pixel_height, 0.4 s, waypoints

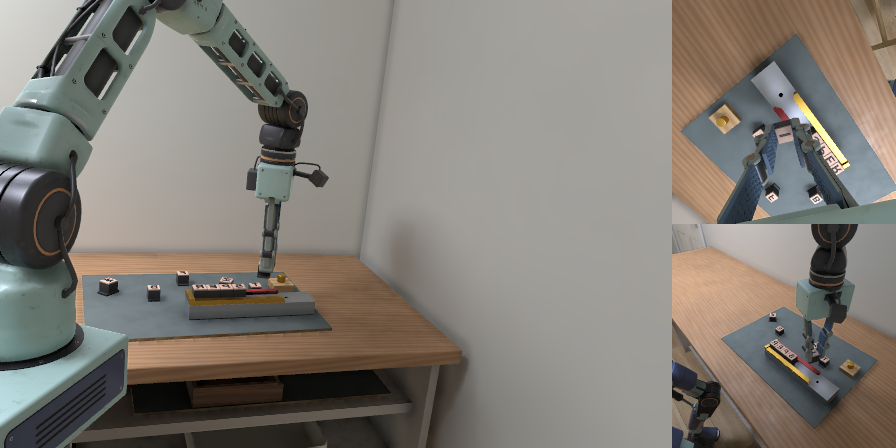R -82 378 1149, 0 100 -1, -1 -1 -100, 22. Camera 482, 3 25 97, 99 -12 0

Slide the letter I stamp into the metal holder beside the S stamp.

R294271084500458500490
